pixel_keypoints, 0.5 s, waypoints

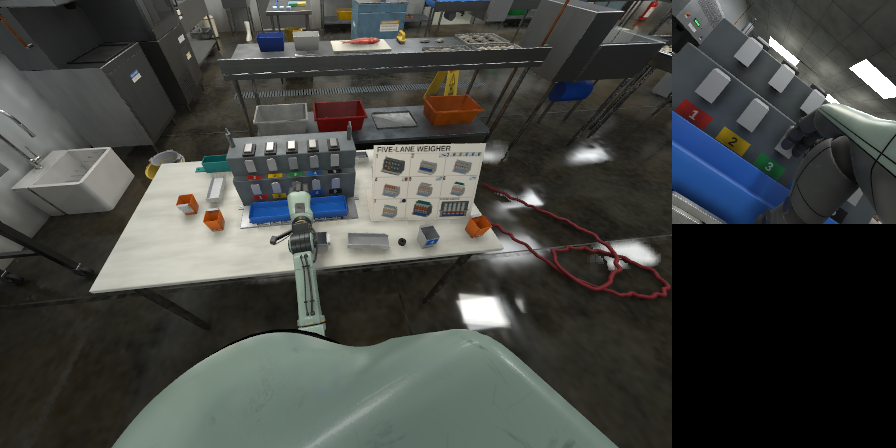R -153 -80 914, -8 -10 99, -9 -99 -10, 91, tips 20 1 148, 27 110 150, 5 111 150, -16 111 145. Base. Head -38 52. Camera 747, 0 -62 -79

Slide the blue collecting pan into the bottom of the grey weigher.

R459468465464487469462450472t499503501i500500500m500500500r500500500 B500500500
